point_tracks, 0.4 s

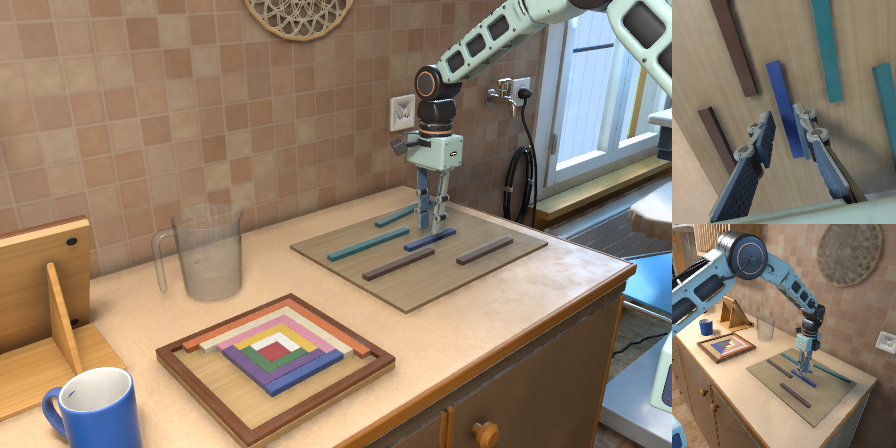R 194 -6 1180, 1 93 37, -63 -29 72, 26. Base. Camera 513, -1 -92 -39
0: (432.4, 163.8, 1.135)
1: (437.7, 223.3, 1.163)
2: (420.9, 217.0, 1.197)
base: (0.000, 0.000, 0.000)

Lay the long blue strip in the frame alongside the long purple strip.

0: (433.7, 164.6, 1.140)
1: (438.8, 223.7, 1.169)
2: (422.0, 217.3, 1.203)
